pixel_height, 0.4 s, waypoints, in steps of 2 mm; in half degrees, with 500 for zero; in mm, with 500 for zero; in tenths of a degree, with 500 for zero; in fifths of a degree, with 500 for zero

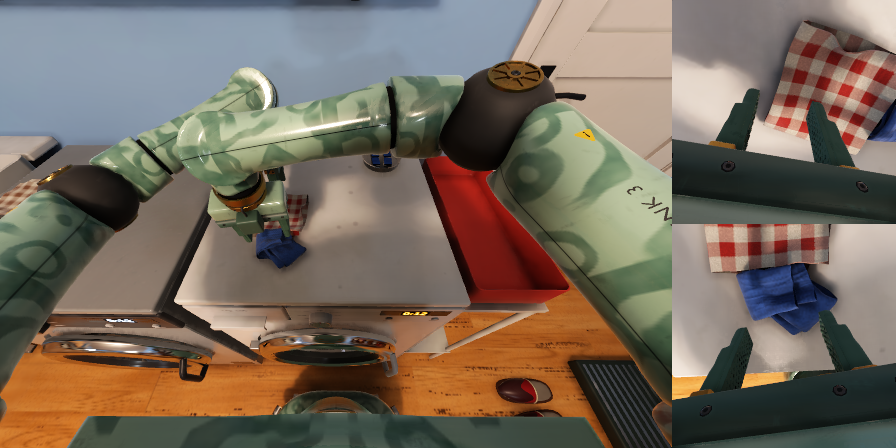R -135 357 260, 1 99 14, 99 -3 16, 64. L -144 385 434, 2 100 -1, 2 -1 -100, 46. Base. Head 0 52. Camera 1298, 0 79 62, 100 0 0

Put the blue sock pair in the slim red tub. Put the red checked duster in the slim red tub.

R258231468501503501500 L278184455500508500500 B500500500 E501500
